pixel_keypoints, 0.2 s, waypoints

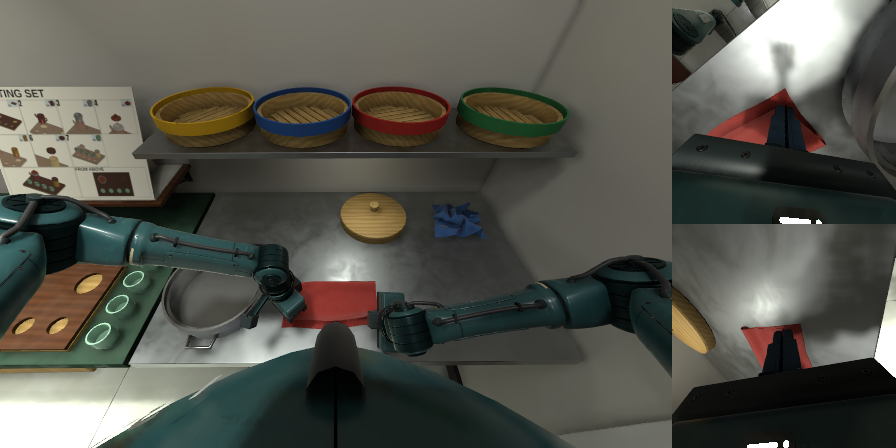R 105 221 600, -6 24 97, -4 97 -25, 2. L -117 218 604, 0 69 72, -71 -50 49, 1. Base. Head 0 46. Camera 611, 0 -70 -72

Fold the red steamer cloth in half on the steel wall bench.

R557645501542630499542639502 L443596502450629499453635505 B500500500 E501500
